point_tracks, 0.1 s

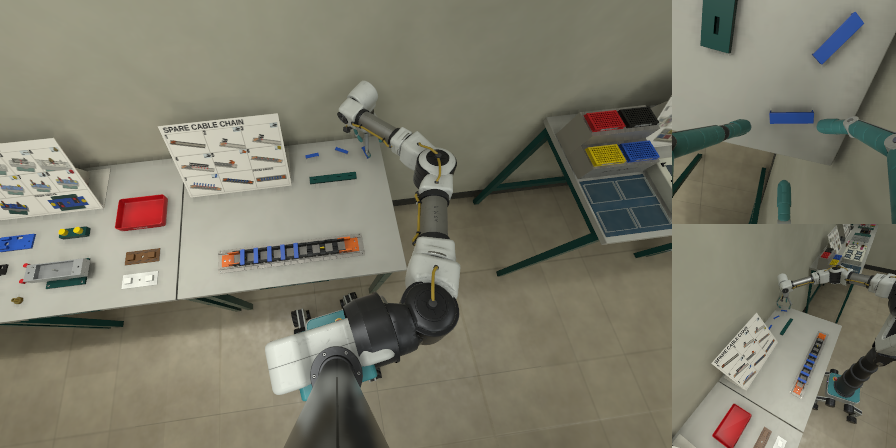R 144 -332 1230, 19 29 94, 12 -95 27, 80, tips 0 -46 199, 40 23 200, -40 23 199. Base. Camera 1095, 0 -36 -93
0: (366.8, 127.1, 1.118)
1: (368.2, 154.7, 1.217)
2: (370.4, 133.9, 1.244)
3: (0.000, -0.046, 0.199)
4: (0.040, 0.023, 0.200)
5: (-0.040, 0.023, 0.199)
base: (0.000, 0.000, 0.000)

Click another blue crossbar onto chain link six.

0: (366.9, 129.4, 1.145)
1: (368.6, 155.9, 1.245)
2: (370.5, 135.2, 1.270)
3: (0.000, -0.047, 0.199)
5: (-0.039, 0.023, 0.200)
